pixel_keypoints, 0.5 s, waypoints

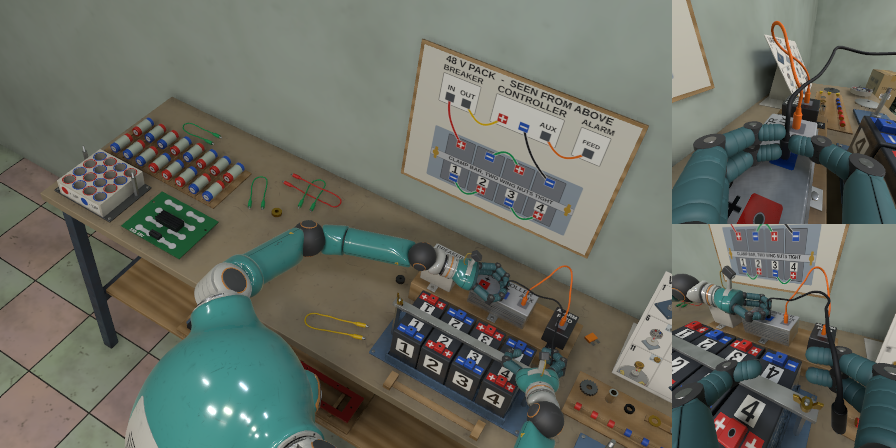R 447 293 1684, 12 -42 90, 99 7 -9, 42, tips 0 -30 129, 12 29 130, -12 29 131. L 438 166 1874, 93 36 3, -25 70 -66, 3, tips 0 12 129, 12 -6 130, -12 -9 132. Base. Camera 1603, 5 -68 -73

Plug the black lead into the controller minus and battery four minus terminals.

R699737499677687500707690499t500500500i500500500m500500500 L627564492671592493672585490t500477482i500519486m500523484 B500500500
